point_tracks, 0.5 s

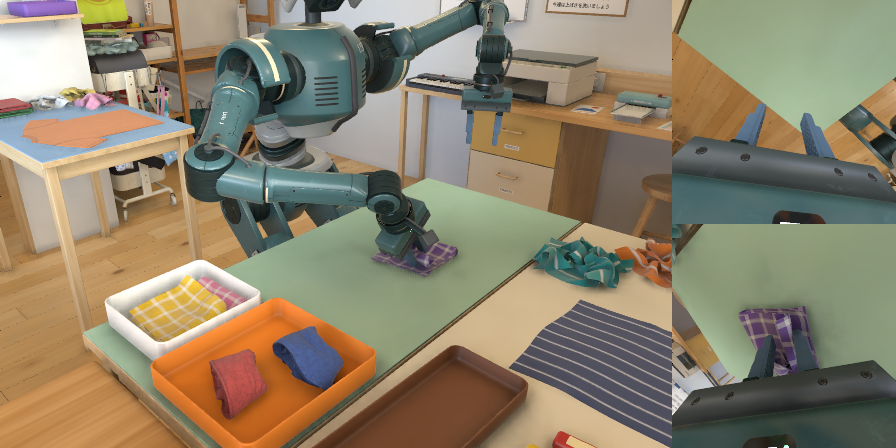R 162 61 1133, 38 55 74, -55 78 -30, 26. L 350 -204 1360, 0 90 43, -97 -10 22, 49. Base. Camera 565, -1 -91 -42
0: (398.1, 219.8, 1.044)
1: (421.9, 244.3, 1.140)
2: (410.4, 262.5, 1.126)
10: (486.6, 87.7, 1.309)
11: (466.0, 137.0, 1.368)
12: (495.8, 139.1, 1.353)
base: (0.000, 0.000, 0.000)

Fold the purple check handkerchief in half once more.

0: (398.1, 219.0, 1.044)
1: (422.0, 243.6, 1.139)
2: (410.4, 261.8, 1.125)
